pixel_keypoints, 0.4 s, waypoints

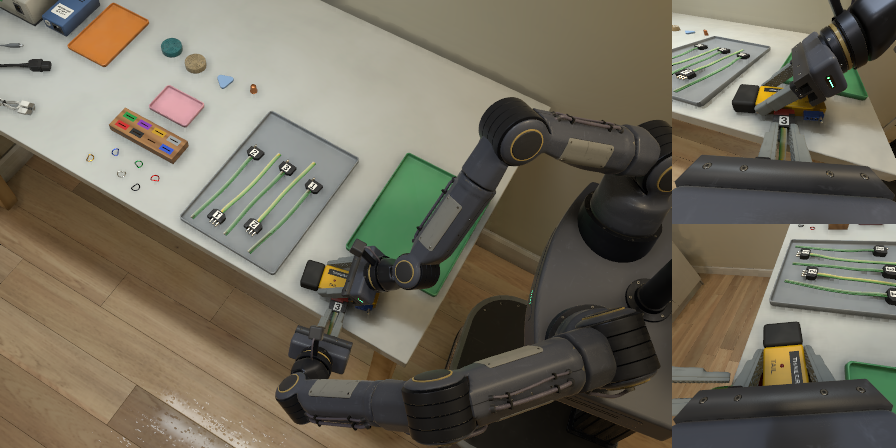R -14 113 1460, -73 11 67, 29 -84 46, 56. L -5 188 1415, 26 -52 81, 95 29 -12, 15. Camera 1358, 4 -48 -88

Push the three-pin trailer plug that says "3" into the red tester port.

R537574500486609498499552502 L473719458506662460475647462
